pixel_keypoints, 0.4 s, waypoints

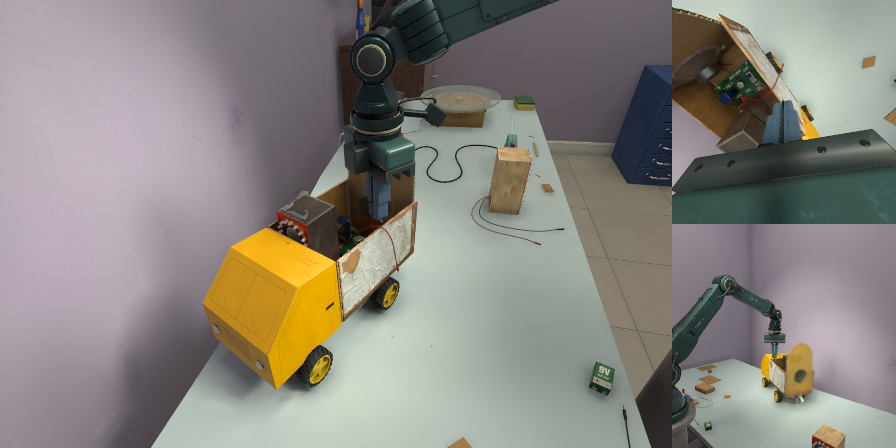R 64 -24 579, 8 81 58, 47 48 -74, 3. Camera 576, -8 -81 -58

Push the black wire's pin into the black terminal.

R531360531527468517538470538
